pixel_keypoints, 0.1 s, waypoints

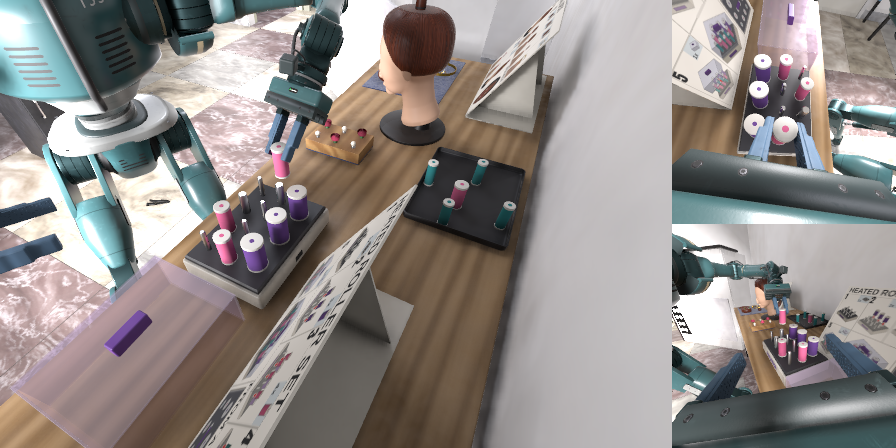R -383 0 459, 79 -38 47, 60 42 -68, 110. L -104 -133 639, -38 91 17, -82 -42 40, 28. Base. Camera 550, 0 -69 -73

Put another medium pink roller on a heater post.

R113557499 L462297501429385499447397503 B500500500
